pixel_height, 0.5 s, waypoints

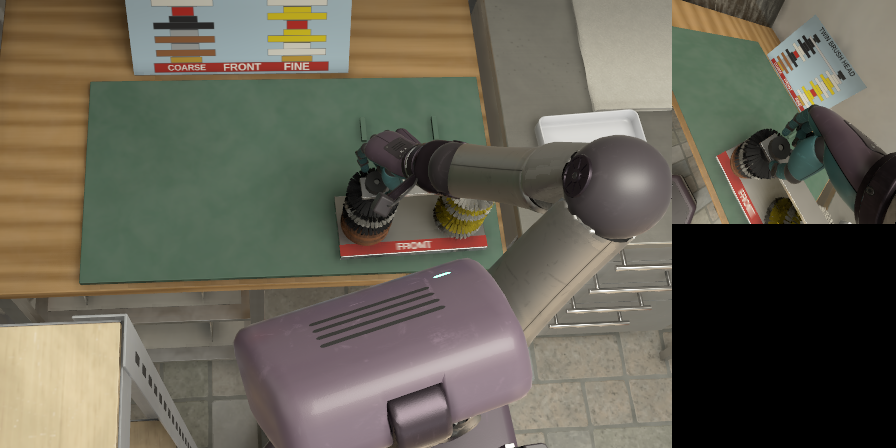R 162 1201 587, 0 100 0, -60 0 80, 30, tips 15 16 124, 15 78 125, 6 43 74, -10 41 65, -22 40 58. Base. Camera 1411, 7 92 39, 100 -8 0

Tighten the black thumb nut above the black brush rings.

R376179211500427500500t500500500i500500500m500500500r500500500l500499501 B500500500
